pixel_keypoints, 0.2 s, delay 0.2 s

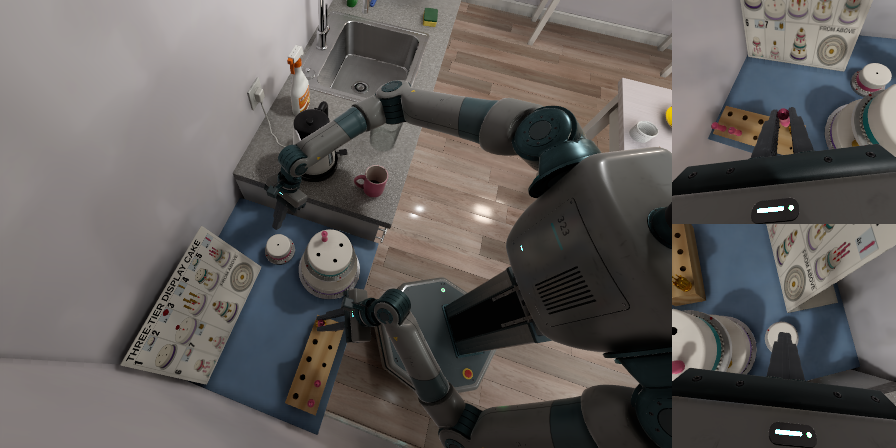R -194 2 1083, -30 68 67, -77 -59 26, 0. L -39 285 943, -66 34 67, -5 -91 42, 18. Base. Camera 1196, 2 -42 -91

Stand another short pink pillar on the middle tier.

R448460500444503499437496501 L512584475484580484483596488 B500500500
